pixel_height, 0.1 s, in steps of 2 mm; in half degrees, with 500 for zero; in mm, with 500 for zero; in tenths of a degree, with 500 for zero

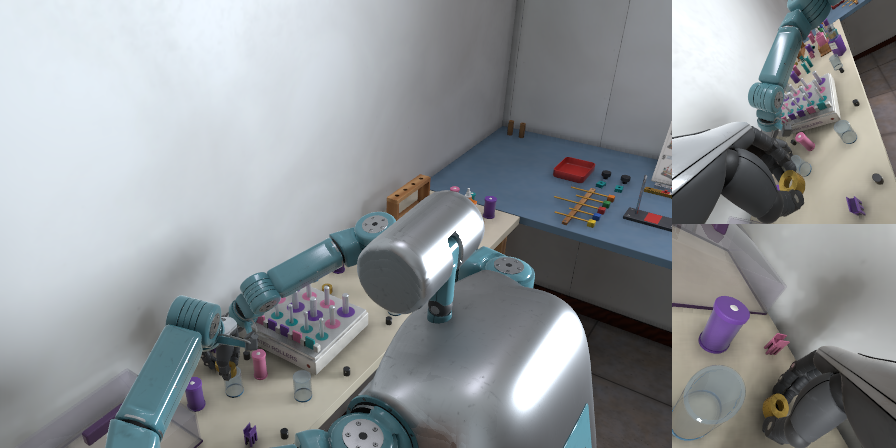R -283 967 1044, 0 100 0, -98 0 18, 26, tips 15 25 124, 24 67 125, 6 66 126. L -217 792 843, 0 100 0, 0 0 -100, 19, tips 15 -28 124, 24 -63 125, 6 -63 125. Base. Camera 1784, -1 50 86, 100 2 0

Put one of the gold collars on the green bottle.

R221361409500500500493t500503500i500495500m500494500 L227366496500500500485t501479493i498511496m500510496 B500500500
